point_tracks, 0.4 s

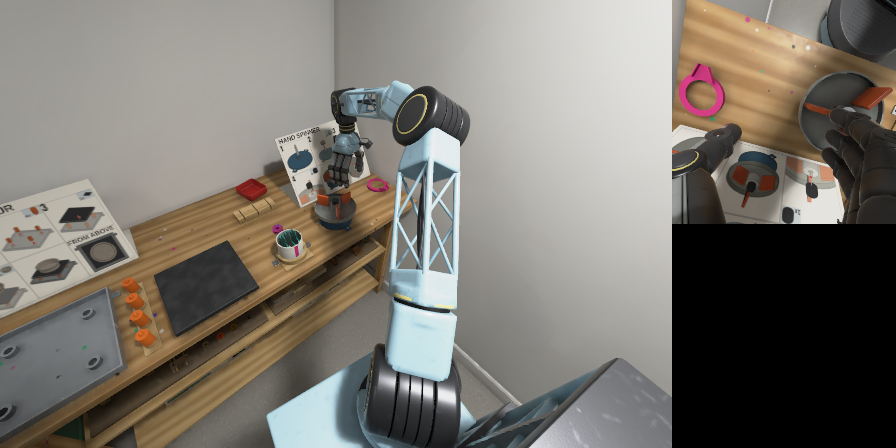R 58 -204 1079, 9 79 61, -60 53 -60, 111, tips 0 -69 176, 30 66 178, 0 66 178, -30 66 178. Base. Camera 757, 0 -72 -70
0: (347.2, 144.8, 1.006)
1: (357.9, 166.7, 1.118)
2: (339.6, 180.1, 1.040)
3: (0.000, -0.069, 0.176)
4: (0.030, 0.066, 0.178)
5: (0.000, 0.066, 0.178)
6: (-0.030, 0.066, 0.178)
base: (0.000, 0.000, 0.000)

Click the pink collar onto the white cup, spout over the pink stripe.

0: (364.8, 141.3, 1.042)
1: (377.1, 166.2, 1.135)
2: (348.0, 170.5, 1.107)
4: (0.030, 0.067, 0.178)
